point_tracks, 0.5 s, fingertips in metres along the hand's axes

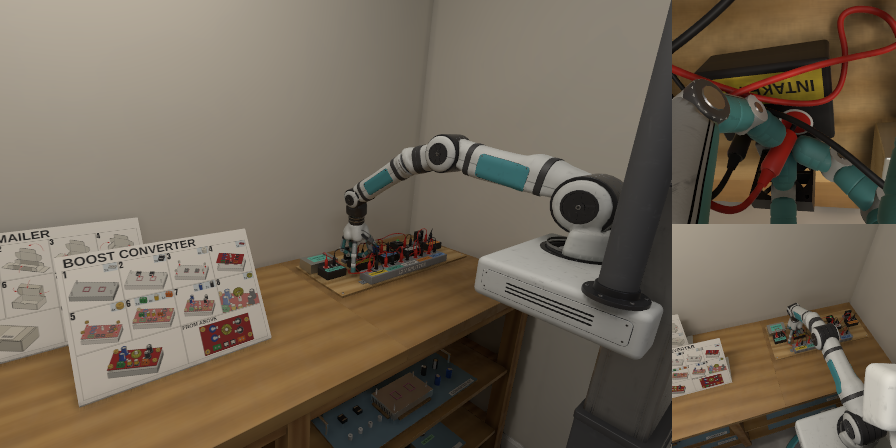R 80 125 1428, 3 89 46, -89 -19 42, 11, tips 0 -13 132, 102 -33 138, 8 11 132, -9 11 132, -102 -33 138. Base. Camera 570, 4 -96 -28
0: (355.5, 228.1, 1.372)
1: (359.2, 256.1, 1.422)
2: (352.0, 254.3, 1.435)
3 thumb: (0.000, -0.013, 0.132)
4 index: (0.102, -0.033, 0.138)
5 middle: (0.008, 0.011, 0.132)
6 ring: (-0.009, 0.011, 0.132)
7 little: (-0.102, -0.033, 0.138)
base: (0.000, 0.000, 0.000)

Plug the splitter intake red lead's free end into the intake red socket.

0: (355.3, 228.3, 1.372)
1: (357.3, 257.0, 1.417)
2: (350.7, 255.1, 1.429)
3 thumb: (0.000, -0.012, 0.131)
4 index: (0.102, -0.033, 0.137)
5 middle: (0.007, 0.011, 0.131)
6 ring: (-0.008, 0.011, 0.131)
7 little: (-0.103, -0.033, 0.137)
